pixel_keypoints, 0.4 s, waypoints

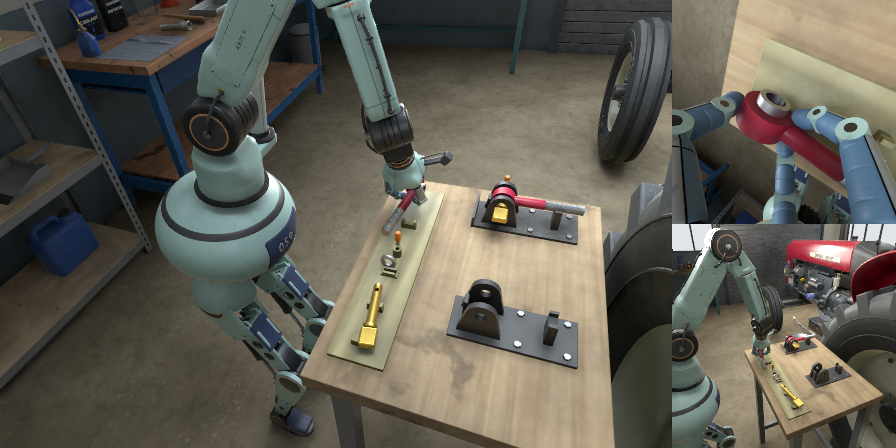R 177 -71 1028, 31 42 85, -44 86 -26, 36, tips 0 -47 146, 12 9 145, -13 9 145. Base. Camera 671, -9 -76 -65

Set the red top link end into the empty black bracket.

R569381446580416451574439453t500531492i471480475m530480475 B500500500
